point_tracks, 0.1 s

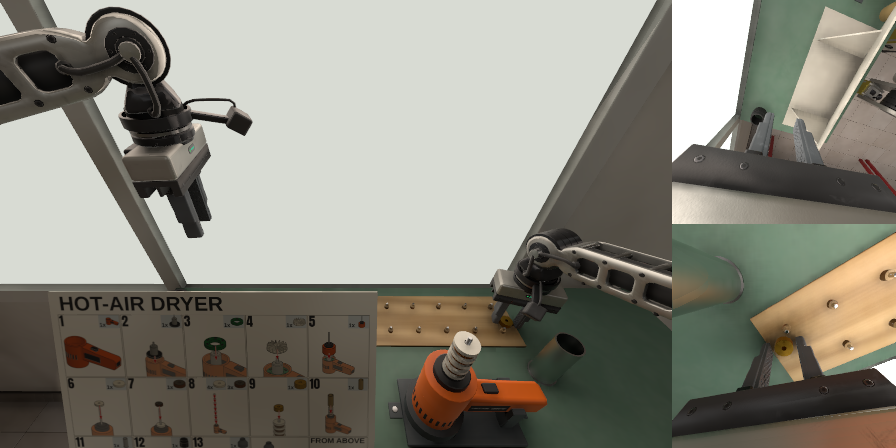R 373 207 588, 0 79 61, -96 -17 23, 33. L -198 -4 387, 0 80 61, 8 60 -79, 28. Base. Head 9 37. Camera 1362, 0 -80 -61
0: (530.3, 281.6, 0.516)
1: (520.0, 321.4, 0.582)
2: (492.9, 315.1, 0.595)
10: (165.4, 137.2, 0.315)
11: (191.4, 230.5, 0.368)
12: (202.2, 210.4, 0.407)
base: (0.000, 0.000, 0.000)
head: (0.163, 0.651)

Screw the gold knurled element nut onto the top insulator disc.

0: (529.9, 282.2, 0.516)
1: (519.7, 321.7, 0.583)
2: (492.6, 315.5, 0.595)
10: (164.8, 137.2, 0.314)
11: (191.1, 230.5, 0.368)
12: (202.0, 210.4, 0.406)
